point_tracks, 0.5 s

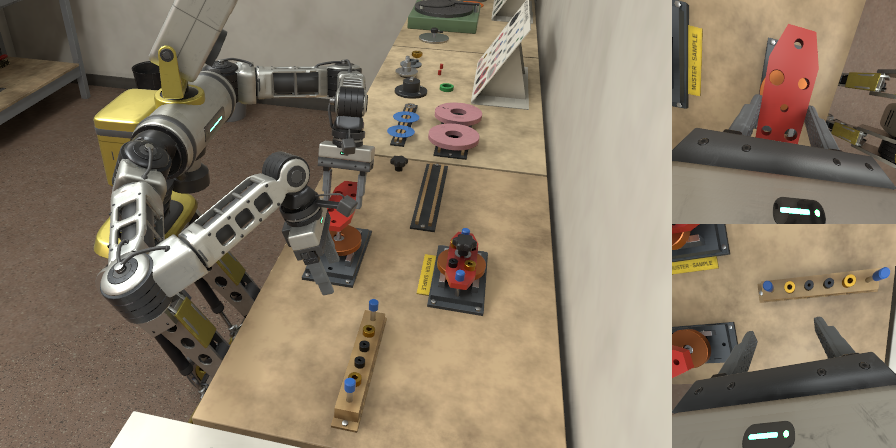R -12 85 1105, 33 80 50, -11 55 -82, 80. L 15 -50 1332, -8 95 30, -97 -14 20, 59. Base. Camera 1639, 1 -83 -56
0: (304.4, 216.0, 1.045)
1: (331.5, 253.8, 1.146)
2: (324.8, 288.7, 1.064)
10: (346.4, 144.2, 1.296)
11: (323.9, 197.1, 1.340)
12: (360.0, 202.0, 1.324)
base: (0.000, 0.000, 0.000)

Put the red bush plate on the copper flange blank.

0: (304.5, 215.6, 1.045)
1: (331.6, 253.5, 1.146)
2: (324.9, 288.3, 1.064)
10: (343.3, 157.4, 1.304)
11: (323.2, 210.0, 1.346)
12: (354.3, 214.4, 1.333)
